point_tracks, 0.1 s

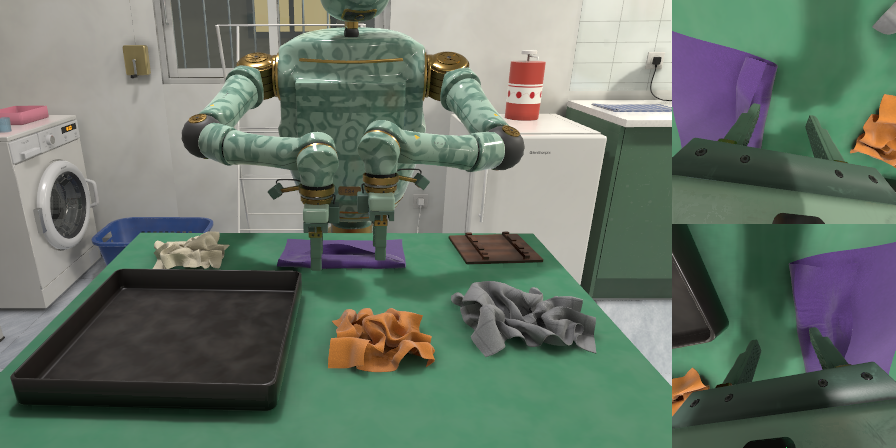R -39 66 1060, -1 93 36, 1 -36 93, 69. L 88 47 1050, 1 95 32, -1 32 -95, 65. Base. Camera 479, -1 -93 -36
0: (315.8, 199.5, 1.016)
1: (315.1, 264.5, 1.018)
2: (316.9, 246.3, 1.101)
10: (379.4, 188.8, 1.011)
11: (379.6, 254.0, 1.009)
12: (376.9, 238.9, 1.090)
base: (0.000, 0.000, 0.000)

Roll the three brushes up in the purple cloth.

10: (379.9, 195.9, 1.008)
11: (379.8, 261.1, 1.010)
12: (377.1, 244.3, 1.090)
